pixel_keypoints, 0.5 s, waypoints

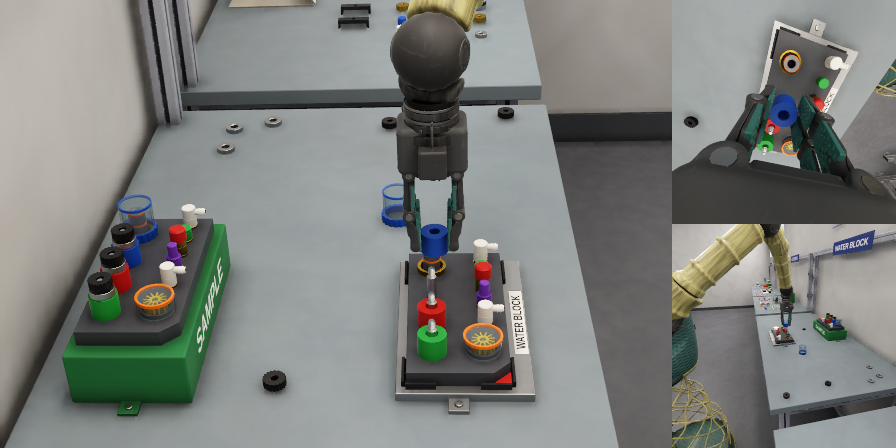R 120 5 1319, 7 85 52, 100 -2 -9, 32. Camera 1684, -5 -85 -52

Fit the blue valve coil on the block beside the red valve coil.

R590394496572525495612524496
